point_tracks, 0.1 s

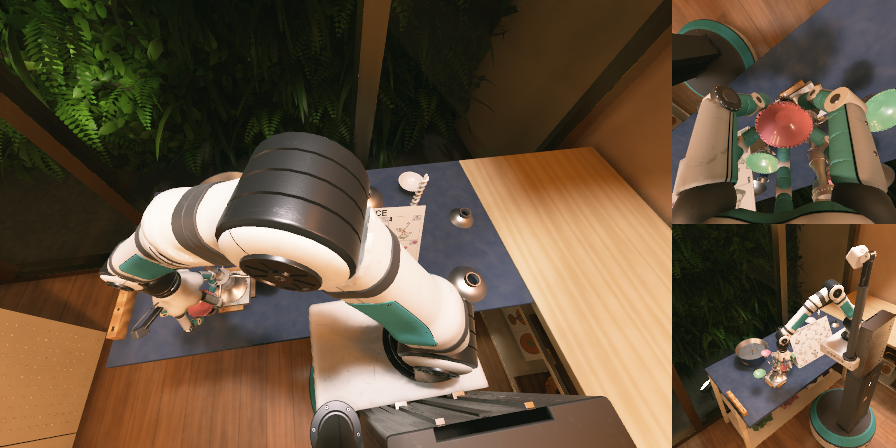R -343 201 659, 2 52 86, -17 -84 51, 63, tips 0 -40 146, 37 -12 146, 23 32 146, -23 32 146, -38 -12 146. Base. Camera 896, 0 -53 -85
0: (174.0, 287.7, 0.557)
1: (198.2, 318.9, 0.638)
2: (201.4, 286.3, 0.681)
3: (0.000, -0.040, 0.146)
4: (0.037, -0.012, 0.146)
5: (0.023, 0.032, 0.146)
6: (-0.023, 0.032, 0.146)
7: (-0.038, -0.012, 0.146)
base: (0.000, 0.000, 0.000)

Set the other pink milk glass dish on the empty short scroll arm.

0: (176.1, 288.6, 0.563)
1: (200.0, 316.4, 0.649)
2: (202.6, 289.7, 0.683)
3: (0.000, -0.038, 0.146)
4: (0.034, -0.011, 0.145)
5: (0.022, 0.030, 0.145)
6: (-0.022, 0.030, 0.145)
7: (-0.036, -0.012, 0.145)
